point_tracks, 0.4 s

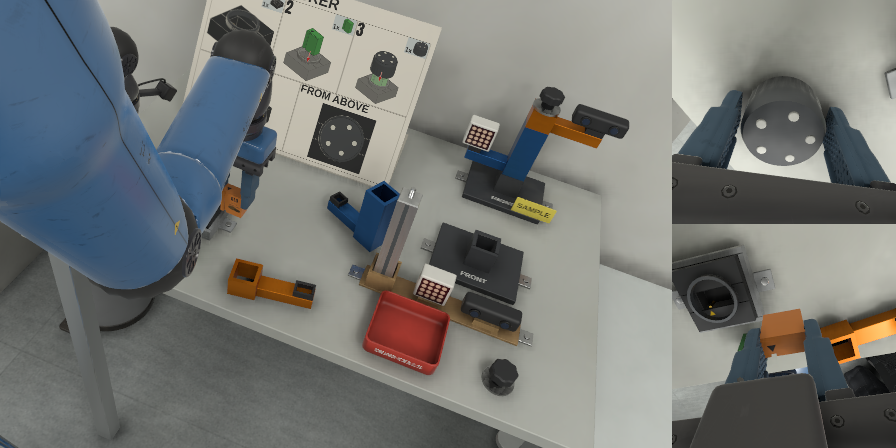R -151 -47 882, -17 68 72, 92 38 -13, 34. L -357 -89 1001, -17 68 71, 55 66 -51, 68. Base. Camera 1529, 17 -68 -71
0: (237.9, 127.7, 0.796)
1: (217.3, 184.8, 0.886)
2: (249.8, 198.2, 0.879)
10: (116.3, 112.3, 0.915)
11: (132.8, 186.7, 0.978)
12: (113.7, 154.6, 1.023)
base: (0.000, 0.000, 0.000)

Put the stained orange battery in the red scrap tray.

0: (292.8, 167.1, 0.764)
1: (276.7, 227.3, 0.851)
2: (289.6, 232.7, 0.848)
10: (116.5, 112.3, 0.915)
11: (132.9, 186.7, 0.979)
12: (113.8, 154.5, 1.023)
